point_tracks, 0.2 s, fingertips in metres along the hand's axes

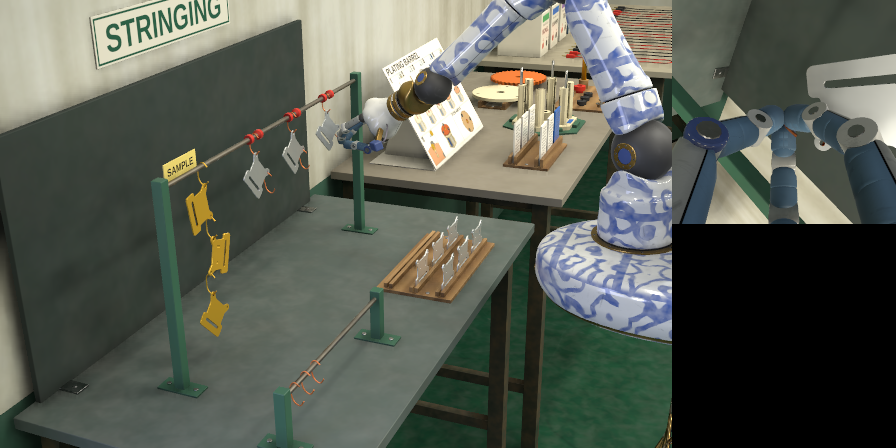R 23 -180 2008, -67 36 65, -51 -86 -5, 0, tips 0 -8 146, 7 4 146, -7 3 147. Base. Camera 855, -4 -92 -38
0: (385.2, 113.9, 1.931)
1: (348.1, 142.7, 2.009)
2: (343.3, 134.6, 2.008)
3 thumb: (0.000, -0.008, 0.146)
4 index: (0.007, 0.004, 0.146)
5 middle: (-0.007, 0.003, 0.147)
base: (0.000, 0.000, 0.000)

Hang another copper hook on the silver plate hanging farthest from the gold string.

0: (386.4, 114.3, 1.929)
1: (349.2, 143.0, 2.008)
2: (344.4, 135.0, 2.007)
3 thumb: (0.000, -0.006, 0.145)
4 index: (0.004, 0.002, 0.145)
5 middle: (-0.004, 0.002, 0.145)
